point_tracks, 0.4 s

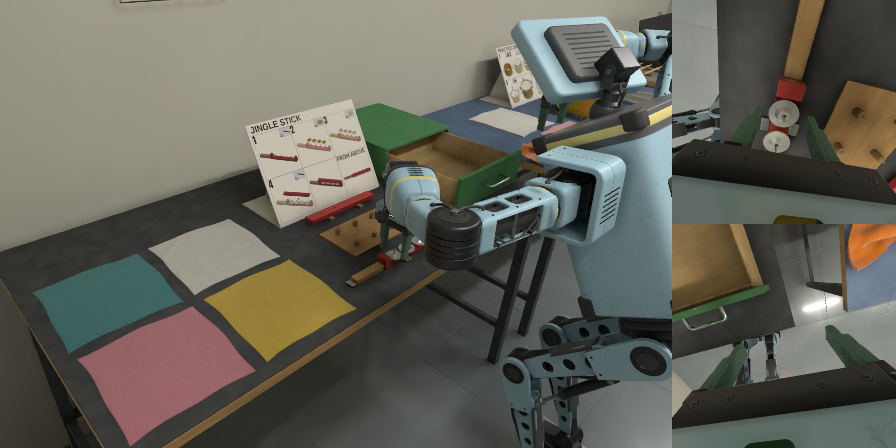R 691 -325 1612, -3 86 51, 76 -31 57, 110. L 150 63 1294, -3 86 51, -69 -39 61, 58. Base. Camera 749, 3 -86 -51
0: (559.5, 84.7, 1.551)
1: (539.1, 126.1, 1.575)
2: (560.0, 118.2, 1.649)
10: (397.7, 206.8, 1.232)
11: (381.9, 241.2, 1.318)
12: (404.9, 254.0, 1.270)
base: (0.000, 0.000, 0.000)

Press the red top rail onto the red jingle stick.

0: (559.6, 84.7, 1.551)
1: (539.2, 126.1, 1.575)
2: (560.0, 118.2, 1.649)
10: (390.9, 188.6, 1.242)
11: (375.6, 224.0, 1.327)
12: (398.2, 236.0, 1.280)
